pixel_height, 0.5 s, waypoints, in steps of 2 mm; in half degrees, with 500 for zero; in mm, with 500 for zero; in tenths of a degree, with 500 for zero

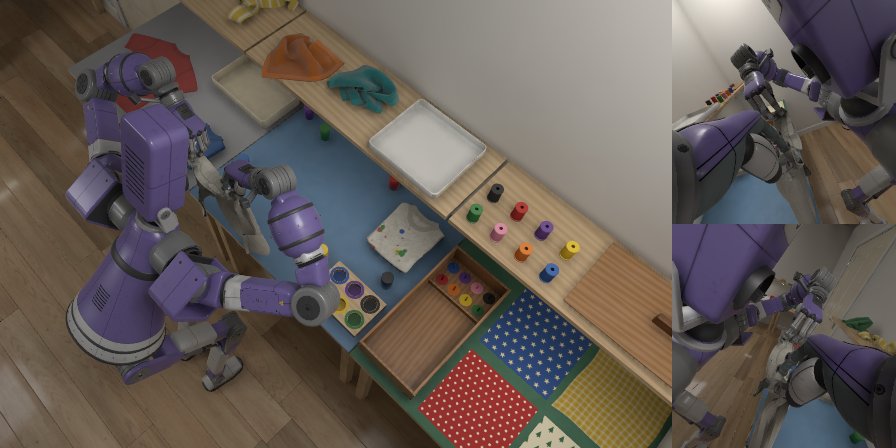R -254 1201 728, -30 95 -1, -60 -18 78, 0, tips 19 44 122, 27 58 126, 3 57 126, -13 50 121. L -375 1201 848, -1 95 -30, -77 19 61, 0, tips 18 -45 121, 25 -58 126, 4 -54 124, -13 -51 122. Base. Camera 2353, 1 88 47, 100 -1 0

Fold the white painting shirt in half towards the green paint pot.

R231195569500500500500t500524487i493480492m502490495r500500500 L191157569500500500501t501478488i495519492m501507496r500499500 B500500500
